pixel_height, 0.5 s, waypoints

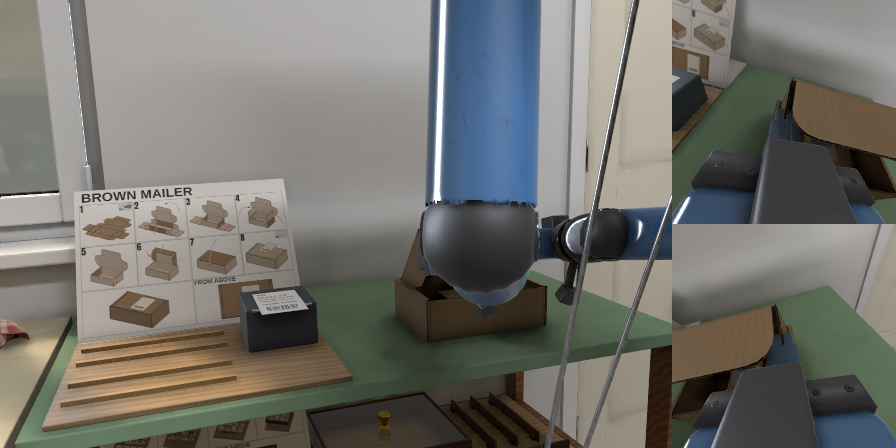R 342 239 1028, -21 29 93, 98 5 21, 2. L 148 239 973, -31 29 91, 94 -5 34, 2. Base. Camera 376, -1 17 99, 100 4 0

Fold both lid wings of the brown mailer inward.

R531263112522499506498 L429275113522501508498 B501500500
